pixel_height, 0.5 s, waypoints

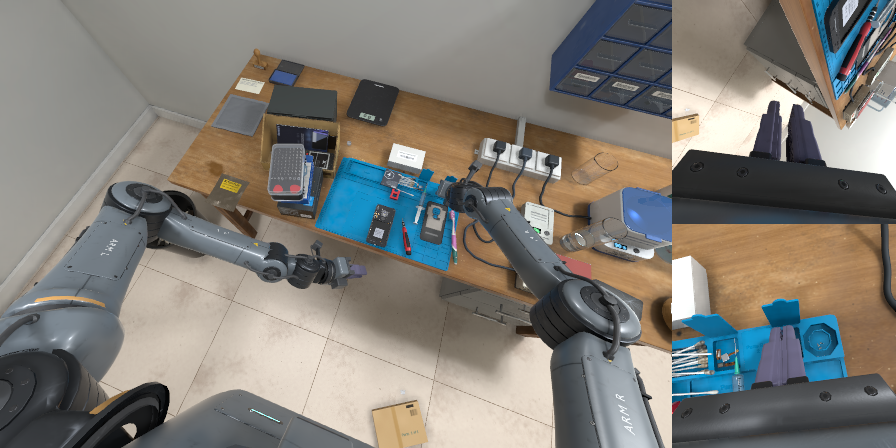R 380 758 425, 21 79 58, 94 0 -34, 1. L 73 774 144, 76 64 11, 61 -76 23, 12. Camera 801, 0 93 36, 100 0 0

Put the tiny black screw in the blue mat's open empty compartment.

R446189034500500500499 L359271027500501500500
